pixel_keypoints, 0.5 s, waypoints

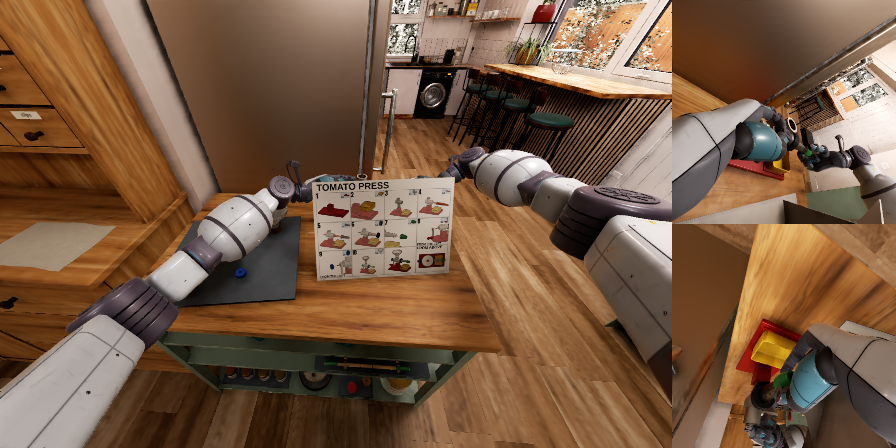R 258 -131 867, -99 -7 10, -2 90 43, 12, tips 20 35 153, 23 79 155, 9 56 78. L 54 -124 792, 98 18 -1, -8 43 -90, 0, tips 45 -95 117, 39 -134 150, 7 -50 80. Base. Head -10 41. Camera 594, 0 -76 -65

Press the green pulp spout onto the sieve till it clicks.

R597451501566440497565456503t501495500i499507500m500500500 L472436502504447500505444500t500500501i501499500m500500500 B500500501
